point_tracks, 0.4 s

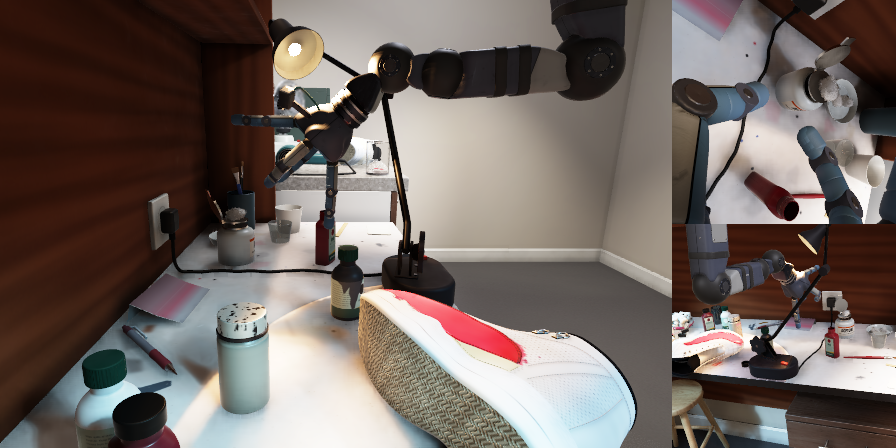R -98 -78 716, -72 61 32, 20 -26 95, 36, tips 0 -26 147, 115 0 129, 0 26 147, -115 0 129. Base. Camera 1033, 2 -97 -24
0: (328.0, 127.6, 0.678)
1: (270.8, 179.3, 0.689)
2: (281.8, 174.0, 0.742)
3: (0.000, -0.026, 0.147)
4: (0.115, 0.000, 0.129)
5: (0.000, 0.026, 0.147)
6: (-0.115, 0.000, 0.129)
base: (0.000, 0.000, 0.000)

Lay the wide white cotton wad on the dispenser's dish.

done
